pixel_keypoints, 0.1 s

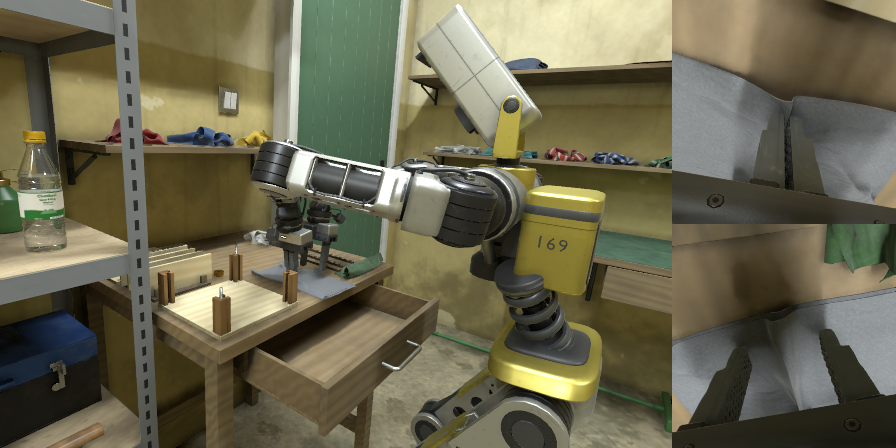R -65 112 1068, -13 98 12, 83 17 -53, 56. L -115 127 996, 2 95 31, -83 -16 54, 2. Base. Camera 1182, 6 -97 -22

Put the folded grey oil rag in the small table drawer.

R480501500467560500485568504 L453506500451569502460573498 B500500500
